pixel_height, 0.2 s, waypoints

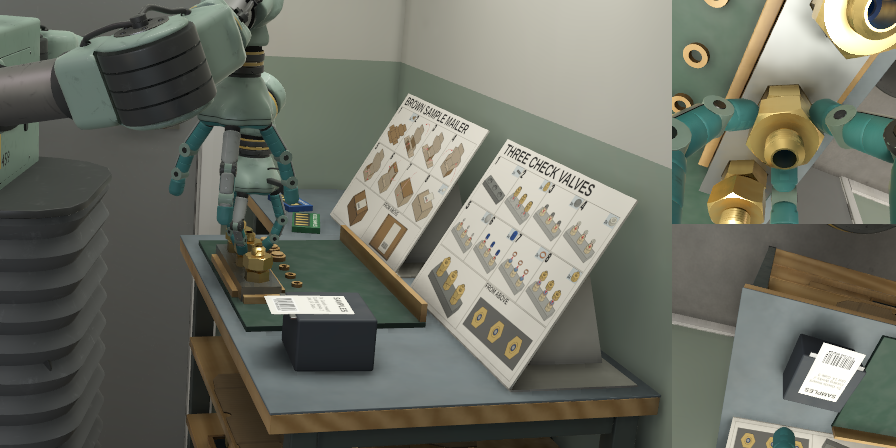R -103 316 1316, 0 100 0, 0 0 100, 142, tips 0 -82 147, 71 41 147, -71 41 147. L -108 503 1781, 0 100 0, -30 0 -95, 36, tips 0 26 146, 22 -13 147, -23 -13 146. Base. Camera 572, 2 25 97, 100 -7 0

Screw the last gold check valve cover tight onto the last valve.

R230196256 L247241070500581500485t500487495i484510493m517509492 B500500500
